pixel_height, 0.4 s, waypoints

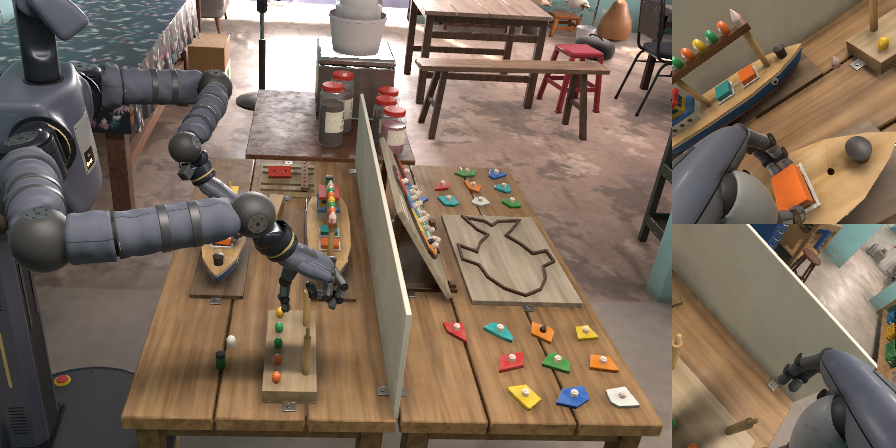R -7 720 1011, 0 100 0, 96 0 29, 67, tips 15 5 125, 24 88 126, 6 88 125, -10 40 66, -22 39 60. L -222 827 1419, -10 99 -14, -99 -10 -3, 37, tips 15 -22 124, 23 -74 125, 6 -74 125, -10 -42 56, -22 -41 51. Camera 914, 3 48 88, 100 -6 0

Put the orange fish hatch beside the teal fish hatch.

R308301195500500500499t500500500i500500500r500500500l500500500 L222235084509499492485t502479495i499511498m500510497r500499499l501501501
